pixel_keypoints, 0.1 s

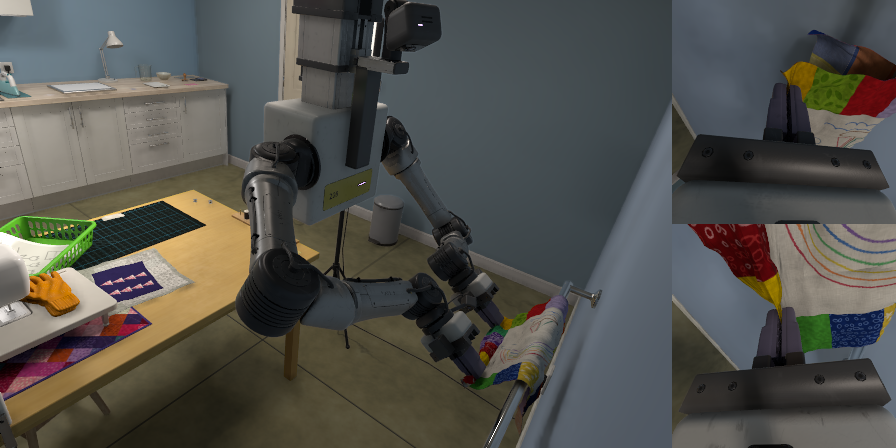R 267 278 791, 61 78 -18, 51 -55 -66, 2. L 376 226 974, 61 78 -18, 51 -55 -66, 2. Base. Camera 946, 9 -89 -46

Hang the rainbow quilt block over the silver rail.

R596641502634717498640714503 L624582501660641502655645497 B500500500
